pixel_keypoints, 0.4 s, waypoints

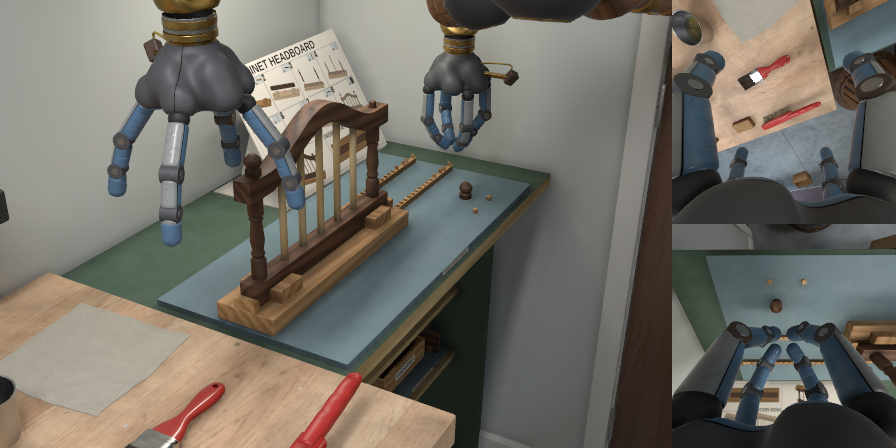R 236 -168 1773, 1 90 44, -97 11 -20, 19, tips 0 -19 179, 19 0 179, 0 19 179, -20 1 179. L -155 -40 1053, 2 90 44, 20 -44 88, 195, tips 0 110 179, 110 0 179, 0 -110 179, -110 0 179. Base. Camera 777, -1 -90 -44

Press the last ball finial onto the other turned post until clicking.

R631318510643401511613405508t500488500i512500500m500512500r488499500 L360302500396397500337508500 B500500500
